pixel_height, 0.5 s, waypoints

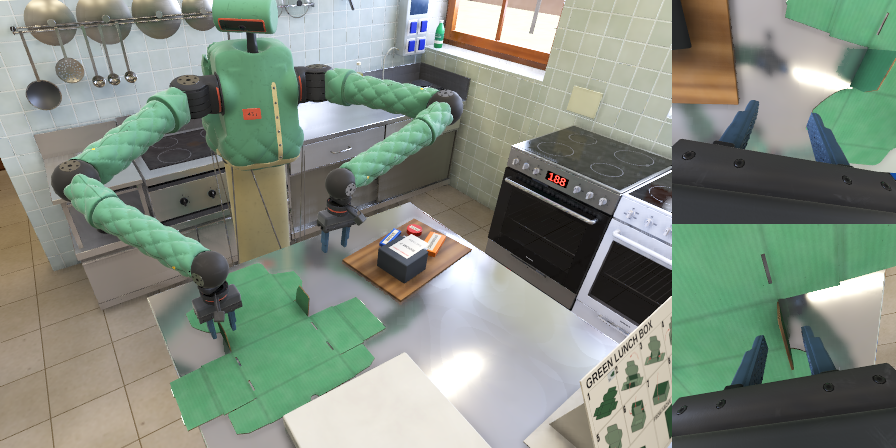R -288 880 784, 1 100 1, -84 2 -54, 42. L 4 802 1050, -8 100 -5, -83 -9 -54, 60. Base. Camera 938, 1 57 82, 100 -1 0

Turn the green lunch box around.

R223328059500500500500 L340239138502500497500 B500500500
